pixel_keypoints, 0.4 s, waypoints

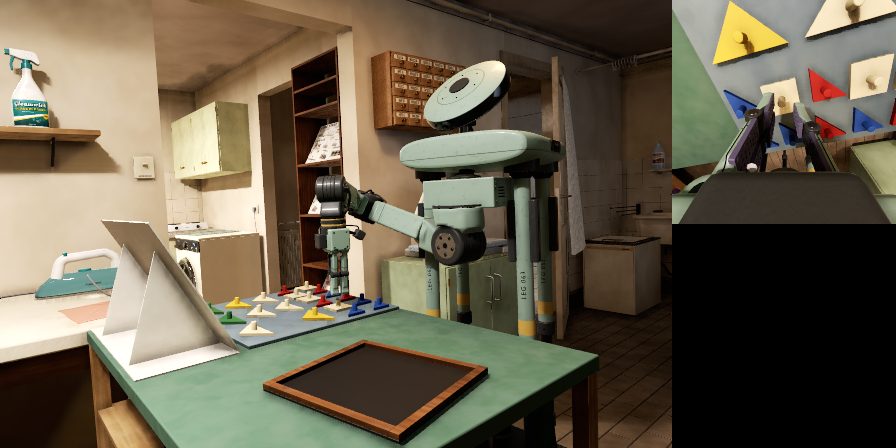R 1 158 1144, 5 100 6, -39 -3 92, 24. Base. Camera 294, -5 -100 -6

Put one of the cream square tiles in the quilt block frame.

R498538498503610498497606499 B500500500
